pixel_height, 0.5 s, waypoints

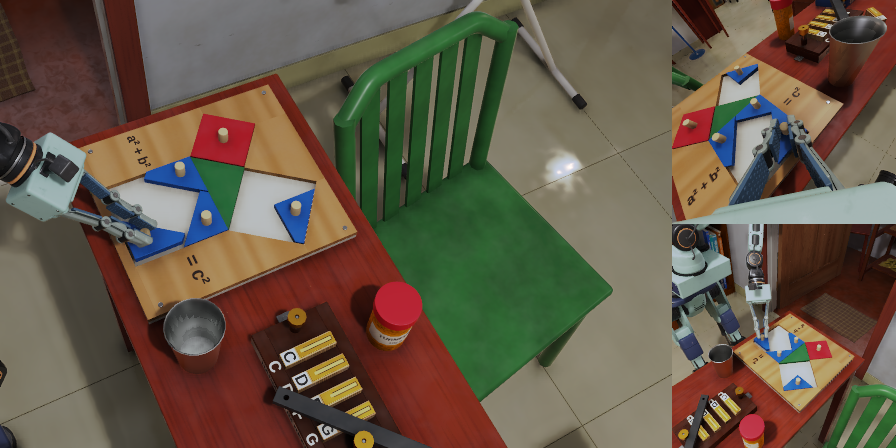R -174 1004 551, 73 67 -10, -13 0 -99, 14. Camera 1057, 10 86 50, 99 -11 0

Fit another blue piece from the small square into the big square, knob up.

R138233044500500500486
